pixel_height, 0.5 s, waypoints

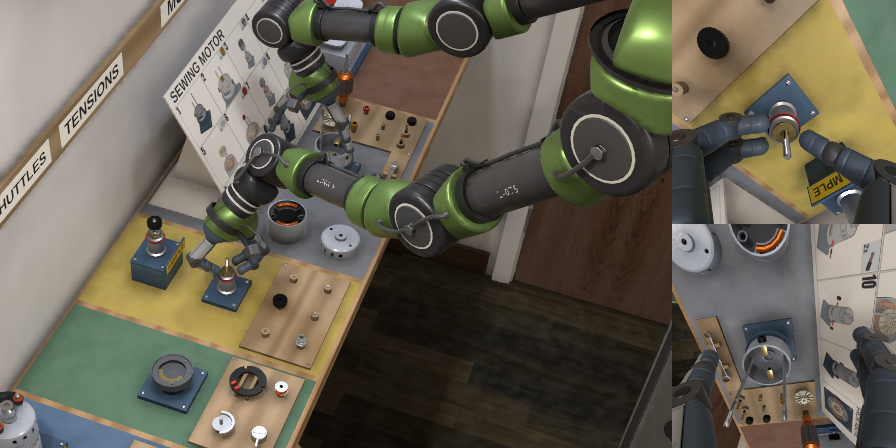R 44 1313 1567, 0 100 0, -92 0 39, 126, tips 0 -75 146, 12 74 147, -12 74 147. L -88 1387 1285, -5 100 -3, -90 -6 -44, 25, tips 0 22 129, 12 -21 131, -12 -20 131. Camera 1441, 5 70 71, 100 -7 0

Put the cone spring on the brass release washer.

R310133128 L233257099500500500499t500499500i500501499m500500500
